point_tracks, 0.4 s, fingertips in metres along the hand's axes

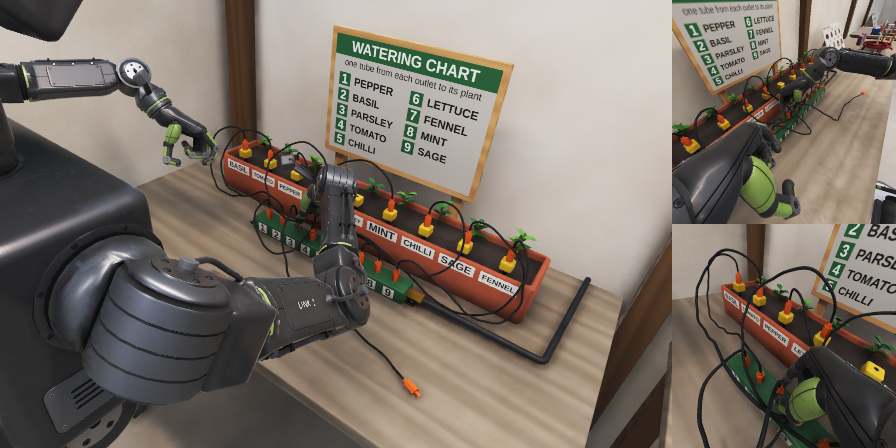R -86 -11 1072, -48 68 55, 19 -53 82, 1, tips 16 36 124, 16 58 125, 7 45 63, -10 42 56, -22 42 51. L -316 -123 995, 6 100 5, -93 7 -36, 26, tips 16 -18 107, 16 -75 108, 6 -44 74, -10 -40 66, -21 -39 60. Base. Camera 664, 8 -83 -56
0: (322.0, 181.4, 1.005)
1: (297.4, 220.8, 1.063)
2: (299.6, 216.2, 1.080)
3 thumb: (0.016, 0.036, 0.124)
4 index: (0.016, 0.058, 0.125)
5 middle: (0.007, 0.045, 0.063)
6 ring: (-0.010, 0.042, 0.056)
7 little: (-0.022, 0.042, 0.051)
10: (186.8, 111.6, 0.988)
11: (179.8, 167.1, 0.986)
12: (201.8, 166.5, 1.003)
13 thumb: (0.016, -0.018, 0.107)
14 index: (0.016, -0.075, 0.108)
15 middle: (0.006, -0.044, 0.074)
16 ring: (-0.010, -0.040, 0.066)
17 little: (-0.021, -0.039, 0.060)
base: (0.000, 0.000, 0.000)

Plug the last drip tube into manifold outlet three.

0: (322.2, 181.1, 1.004)
1: (297.5, 220.5, 1.062)
2: (299.7, 216.1, 1.079)
3 thumb: (0.017, 0.054, 0.117)
4 index: (0.019, 0.041, 0.118)
5 middle: (0.007, 0.045, 0.062)
6 ring: (-0.011, 0.043, 0.056)
10: (186.8, 111.6, 0.988)
11: (179.8, 167.1, 0.986)
12: (201.9, 166.5, 1.003)
13 thumb: (0.016, -0.019, 0.106)
14 index: (0.017, -0.076, 0.107)
15 middle: (0.007, -0.044, 0.074)
16 ring: (-0.010, -0.041, 0.066)
